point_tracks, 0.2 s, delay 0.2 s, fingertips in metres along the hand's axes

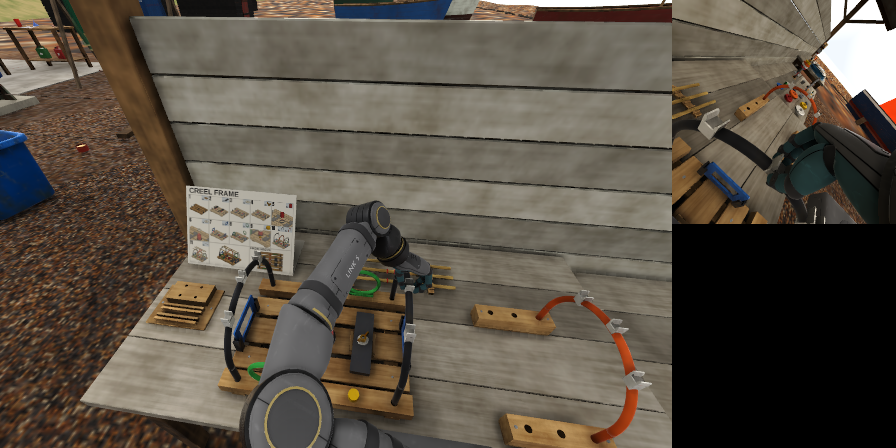R 164 139 612, 0 76 65, 99 9 -11, 13, tips 13 26 104, 20 51 105, 6 51 105. Base. Camera 816, 0 -76 -65
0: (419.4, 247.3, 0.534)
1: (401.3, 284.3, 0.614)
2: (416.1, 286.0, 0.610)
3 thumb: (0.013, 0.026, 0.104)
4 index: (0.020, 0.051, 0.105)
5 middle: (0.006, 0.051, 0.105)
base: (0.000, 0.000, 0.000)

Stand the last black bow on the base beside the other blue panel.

0: (418.3, 252.1, 0.542)
1: (403.3, 288.3, 0.621)
2: (412.3, 289.4, 0.619)
3 thumb: (0.015, 0.048, 0.096)
4 index: (0.018, 0.040, 0.101)
5 middle: (0.004, 0.041, 0.101)
